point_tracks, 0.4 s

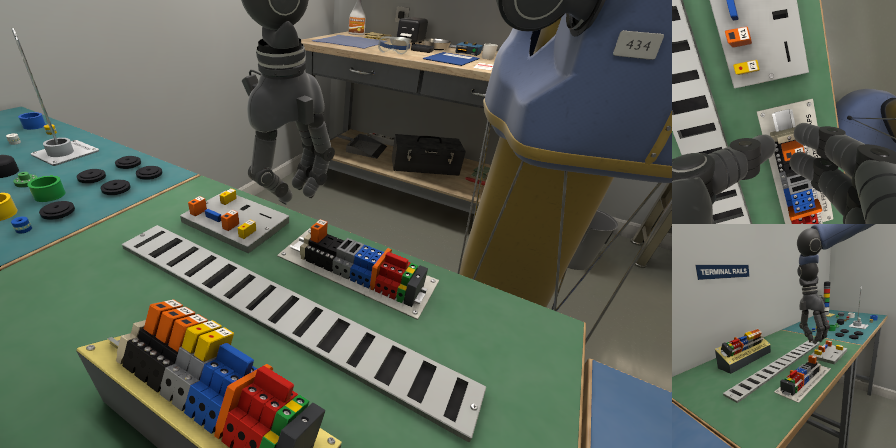R -66 -60 589, 1 76 65, 73 -45 52, 15, tips 0 -20 177, 15 19 178, -15 17 178. Camera 418, 5 -83 -56
0: (286.1, 112.4, 0.511)
1: (284.5, 189.4, 0.580)
2: (301.9, 180.5, 0.598)
3: (0.000, -0.020, 0.177)
4: (0.015, 0.019, 0.178)
5: (-0.015, 0.017, 0.178)

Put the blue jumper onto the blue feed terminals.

0: (231.7, 101.3, 0.548)
1: (233.8, 176.8, 0.610)
2: (249.6, 169.2, 0.631)
3: (0.000, -0.019, 0.177)
4: (0.015, 0.018, 0.178)
5: (-0.015, 0.018, 0.178)
